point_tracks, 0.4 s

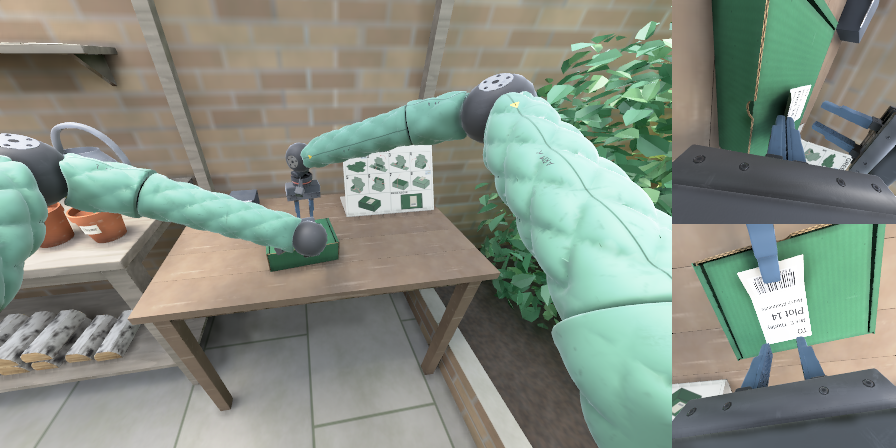R -112 -34 844, 0 82 57, -97 15 -22, 35. L -92 40 782, -13 2 99, -16 -99 0, 0. Base. Head -9 34. Camera 1384, 0 -82 -57
0: (301.3, 182.8, 0.775)
1: (311.5, 212.5, 0.850)
2: (296.3, 214.6, 0.838)
10: (308.1, 236.2, 0.663)
11: (306.9, 231.9, 0.782)
12: (307.8, 237.8, 0.782)
base: (0.000, 0.000, 0.000)
head: (-0.149, 0.599)

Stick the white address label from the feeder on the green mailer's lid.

0: (301.7, 193.2, 0.794)
1: (311.7, 221.2, 0.869)
2: (296.8, 223.4, 0.857)
10: (308.3, 237.7, 0.665)
11: (307.1, 233.2, 0.784)
12: (308.1, 239.1, 0.784)
head: (-0.148, 0.600)
